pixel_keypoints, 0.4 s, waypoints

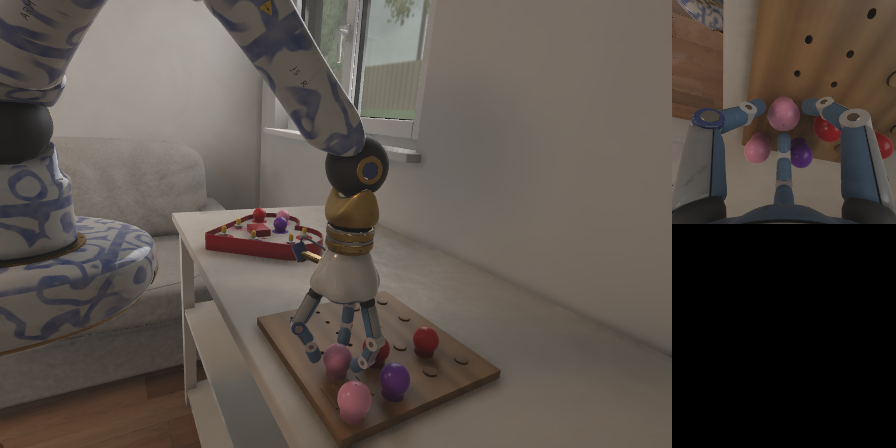R 4 172 501, -8 96 28, 96 -1 30, 48, tips 0 -32 146, 28 16 146, -28 16 146. Camera 352, 8 -96 -27

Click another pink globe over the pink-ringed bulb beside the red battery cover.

R510571503483694507520688499t500507500i493496500m507496500
